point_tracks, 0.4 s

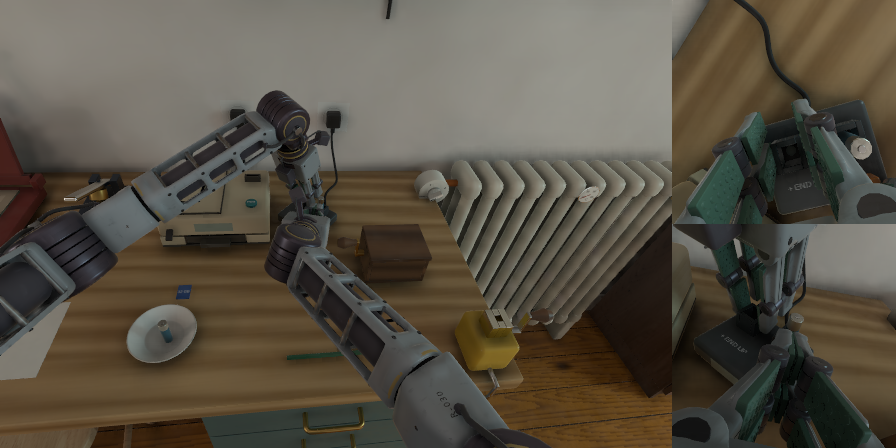R -45 -16 806, 10 -27 96, 99 16 -6, 0. L -68 -74 873, 12 50 86, 83 43 -36, 26. Camera 603, 8 -73 -67
0: (304.2, 231.9, 0.691)
1: (309.5, 214.7, 0.806)
2: (318.7, 216.2, 0.805)
10: (295.0, 157.0, 0.770)
11: (313.9, 194.9, 0.865)
12: (297.8, 186.9, 0.882)

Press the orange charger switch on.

0: (306.6, 229.1, 0.696)
1: (311.4, 212.2, 0.811)
2: (320.6, 213.7, 0.810)
10: (295.0, 157.8, 0.772)
11: (312.0, 194.9, 0.868)
12: (299.6, 188.6, 0.881)
